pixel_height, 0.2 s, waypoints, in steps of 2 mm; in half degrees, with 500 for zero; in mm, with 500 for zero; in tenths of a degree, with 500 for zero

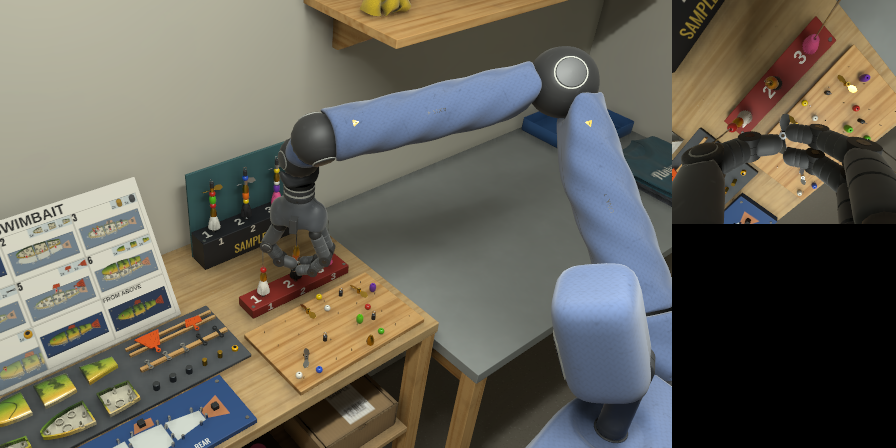R -31 939 1129, 0 100 -1, 98 0 -19, 1, tips 0 -13 158, 15 11 161, -15 10 159. Base. Camera 1937, 3 59 81, 100 -5 0

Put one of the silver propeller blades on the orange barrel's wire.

R295245515501533500499t500502498i500498498m500498499 B500500500
